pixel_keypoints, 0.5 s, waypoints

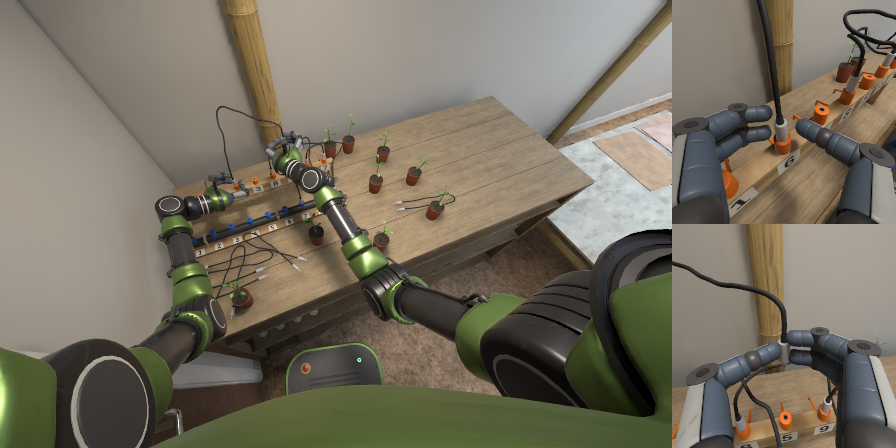R -171 -280 826, -22 -81 54, 97 -23 5, 5, tips 0 -11 128, 12 11 130, -12 11 132. L -344 -154 888, 24 -64 73, 95 31 -4, 23, tips 0 20 129, 12 -20 131, -12 -20 131. Base. Camera 1707, 0 -51 -86

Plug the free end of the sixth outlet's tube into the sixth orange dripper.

R451407501444370501449369500t500505497i500496497m500493496 L377458481402430483394428486t500500500i500500500m500500500 B500500500
